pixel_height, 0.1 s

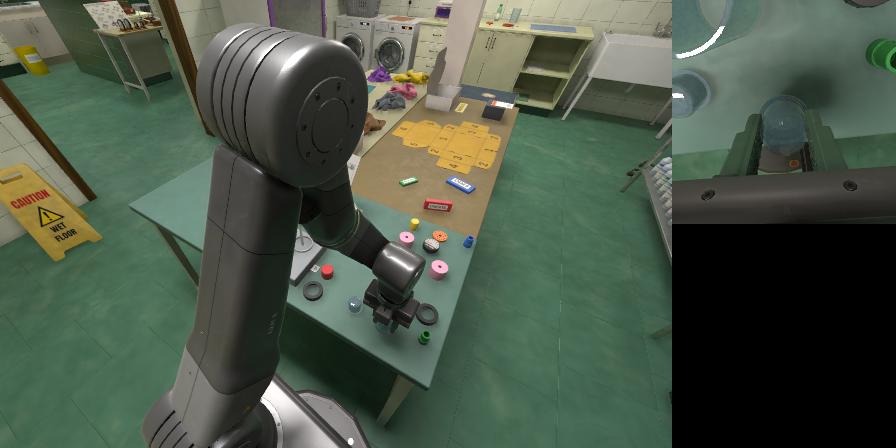R 118 633 291, 0 100 0, 84 0 -55, 35. Base. Head -52 45. Camera 696, 0 71 71, 100 0 0

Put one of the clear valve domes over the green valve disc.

R365310085500500500494 B500500500
